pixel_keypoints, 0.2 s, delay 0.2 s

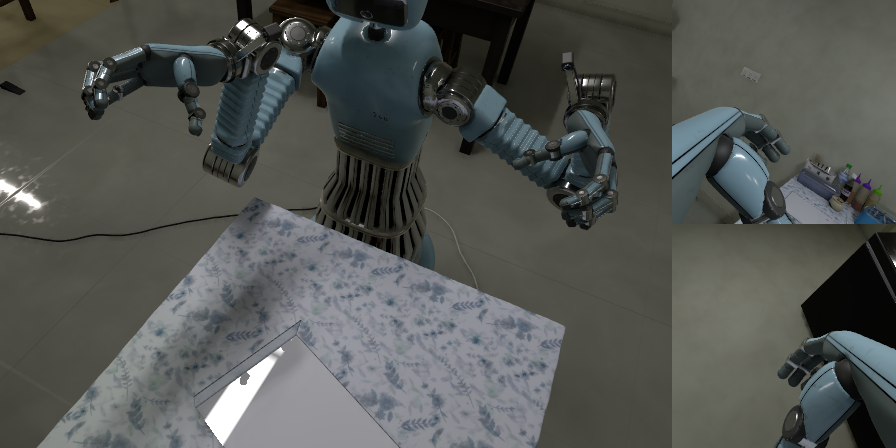R -245 -145 703, 7 93 -36, -84 -14 -53, 105, tips 16 28 127, 25 150 128, 7 151 127, -11 150 122, -28 153 106. L 301 -59 767, -90 44 2, -26 -57 78, 107, tips 16 -28 127, 25 -151 128, 6 -151 127, -11 -151 122, -28 -153 105. Camera 875, 5 -66 -75

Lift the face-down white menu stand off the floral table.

R321257440358400492286375453t500507500i500492500m500492500r500492500l501491501 L774379435676422446712448426t500493501i500510499m500511499r500508500l500508501
